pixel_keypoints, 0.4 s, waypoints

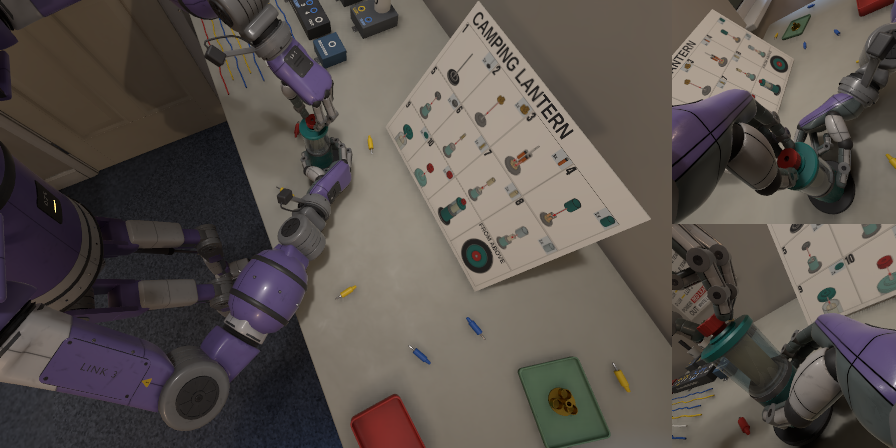R -34 -161 722, -33 -72 61, 92 -38 5, 49, tips 16 14 124, 24 78 125, 7 78 125, -10 43 56. L -46 -202 625, 8 31 95, -84 -49 23, 18, tips 14 -30 123, 24 -63 125, 6 -63 124, -10 -40 63. Base. Camera 681, -8 -32 -94

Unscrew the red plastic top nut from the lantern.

R502443503472397503495384502t501529494i498485497m499485496r500499501 L464271500470344492481340507t505478493i498512496m500508497r500499496
